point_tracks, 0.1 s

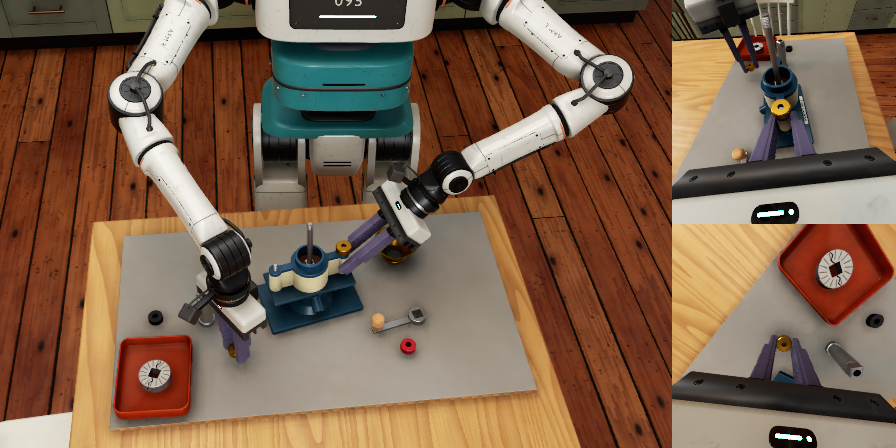R -175 217 1395, -3 66 75, -67 -58 47, 26. L 14 68 1471, -73 61 31, -33 -72 61, 22. Base. Camera 1254, 3 -66 -75
0: (230.8, 307.5, 1.305)
1: (243.3, 355.7, 1.384)
2: (227.4, 338.7, 1.406)
10: (391.5, 220.0, 1.434)
11: (338.8, 251.1, 1.484)
12: (346.6, 268.2, 1.458)
base: (0.000, 0.000, 0.000)

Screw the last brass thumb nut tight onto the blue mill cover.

0: (231.2, 306.4, 1.304)
1: (239.3, 349.8, 1.389)
2: (232.1, 342.3, 1.399)
10: (391.7, 220.2, 1.433)
11: (341.0, 255.8, 1.477)
12: (344.7, 263.9, 1.465)
